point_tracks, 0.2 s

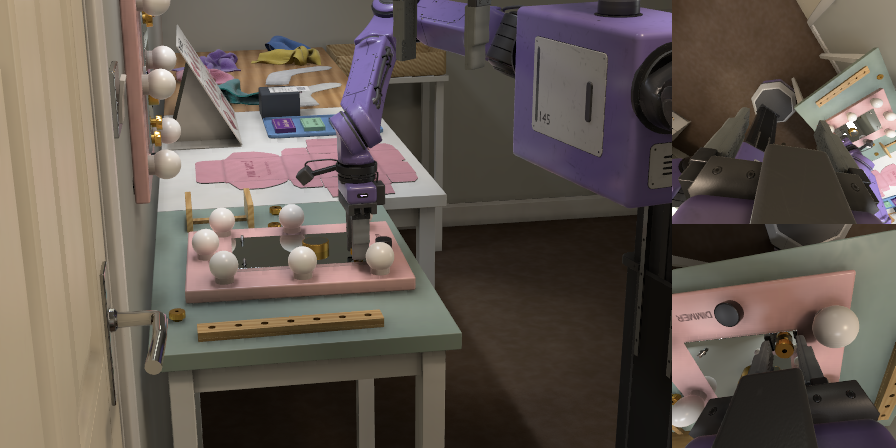R 38 41 1849, 2 95 31, 18 30 -94, 35. L 125 -205 1298, 2 95 31, -73 -20 65, 94. Base. Camera 662, -2 -95 -31
0: (355.8, 179.7, 1.812)
1: (354.0, 241.7, 1.875)
2: (360.3, 252.0, 1.823)
10: (440.0, -49.0, 1.261)
11: (402.3, 48.7, 1.336)
12: (477.3, 57.8, 1.261)
base: (0.000, 0.000, 0.000)

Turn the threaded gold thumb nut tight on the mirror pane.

0: (356.4, 179.7, 1.812)
1: (349.9, 242.3, 1.873)
2: (364.4, 251.6, 1.825)
10: (440.1, -49.4, 1.261)
11: (402.4, 48.3, 1.335)
12: (477.4, 57.4, 1.261)
